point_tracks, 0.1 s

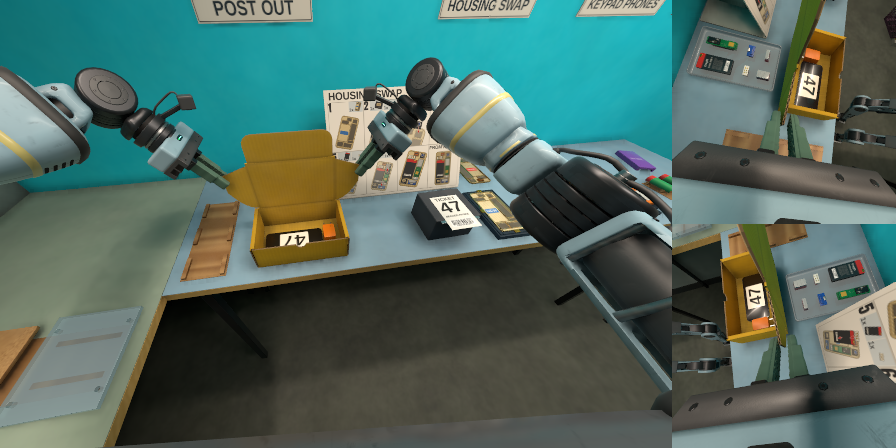R 57 -134 537, -58 62 52, -16 -72 68, 12. L -250 -97 497, 58 49 65, 16 72 -68, 12. Base. Head -3 47. Camera 1261, 0 -68 -73
0: (395.0, 124.3, 0.475)
1: (360.5, 170.8, 0.526)
2: (357.3, 163.4, 0.548)
10: (164.0, 139.5, 0.419)
11: (220.9, 183.4, 0.486)
12: (223.5, 175.0, 0.508)
base: (0.000, 0.000, 0.000)
head: (-0.052, 0.819)

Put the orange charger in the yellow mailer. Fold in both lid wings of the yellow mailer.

0: (393.8, 125.5, 0.477)
1: (359.2, 171.0, 0.530)
2: (356.6, 164.8, 0.548)
10: (167.8, 141.7, 0.423)
11: (223.9, 184.2, 0.492)
12: (226.0, 177.1, 0.510)
